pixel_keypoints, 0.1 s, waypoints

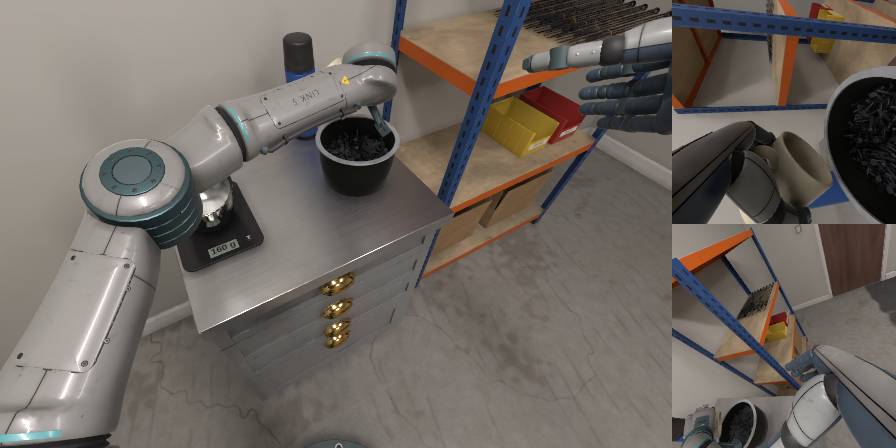R 234 -150 323, -52 -24 82, 85 -7 52, 93, tips 15 -10 122, 21 103 119, 4 105 123, -13 105 119, -28 101 98. L 17 -280 685, -54 -1 84, -61 69 -39, 71, tips 15 -5 123, 21 -92 122, 4 -89 123, -13 -89 119, -28 -87 105. Camera 570, 0 -64 -77

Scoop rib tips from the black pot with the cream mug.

R893238495703258496757287497 L544269502496316506518286498t501453486i500522501m500515498r500506500l500500500
